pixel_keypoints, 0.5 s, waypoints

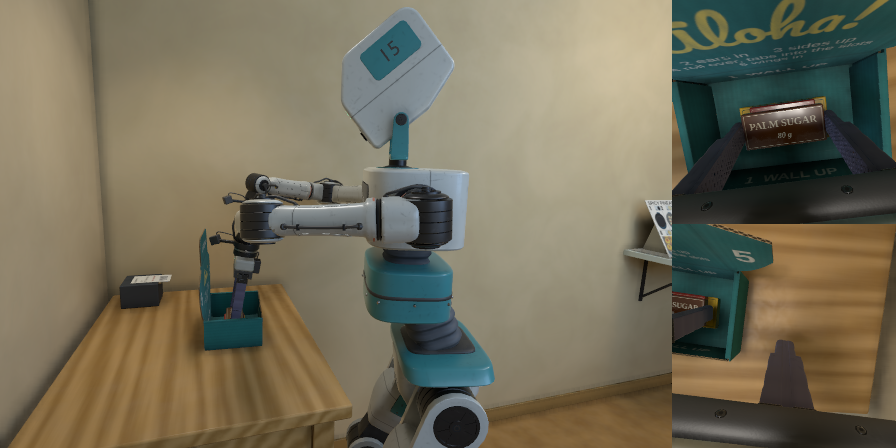R -294 126 1259, -20 97 11, -24 -16 96, 0. L -279 246 1085, -19 98 11, -25 -16 96, 100. Base. Camera 468, 2 -99 -16

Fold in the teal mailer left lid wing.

R414503500 L406561498399612503399637492 B500500500
